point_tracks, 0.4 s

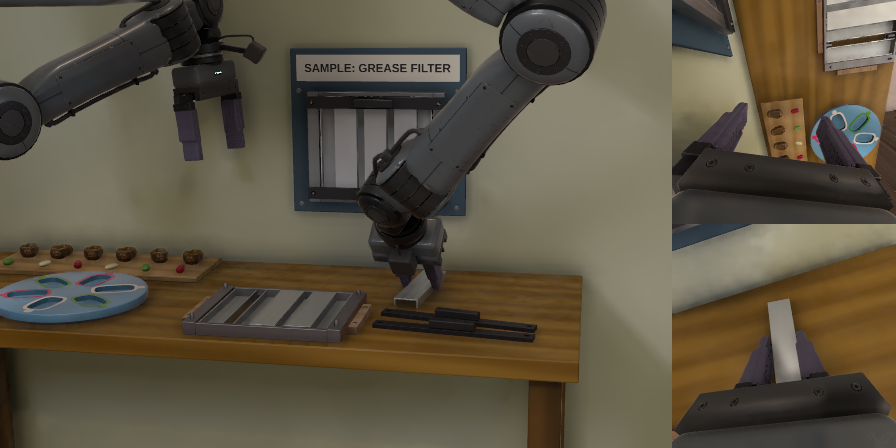R 122 75 1604, 25 55 80, 94 6 -34, 33. L -180 -116 1666, 12 97 19, -51 23 -83, 94. Camera 460, -2 -97 -23
0: (403.3, 229.6, 1.508)
1: (402.5, 273.8, 1.613)
2: (438.4, 276.5, 1.595)
10: (202.1, 64.5, 1.642)
11: (190.0, 152.0, 1.618)
12: (236.3, 138.8, 1.713)

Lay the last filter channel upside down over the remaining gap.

0: (392.2, 201.1, 1.492)
1: (391.1, 248.3, 1.596)
2: (426.1, 250.4, 1.579)
